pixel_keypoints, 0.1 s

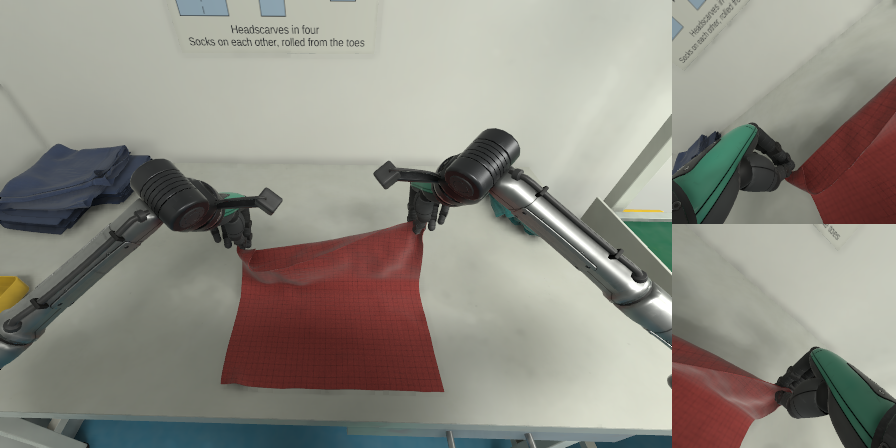R 146 4 549, 0 73 69, -1 -69 73, 0, tips 15 43 124, 22 52 126, 3 50 126, -13 47 122, -27 48 109. L -167 35 543, 0 72 70, 1 70 -72, 0, tips 15 -48 123, 22 -51 126, 8 -52 128, -12 -47 122, -28 -49 110. Base. Head 0 38. Camera 1324, 0 -72 -69

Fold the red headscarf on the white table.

R592418506t505530484i497479490m502488494l500500500 L391448506t505473485i497519491m497512493r500499500l500499500 B500500500
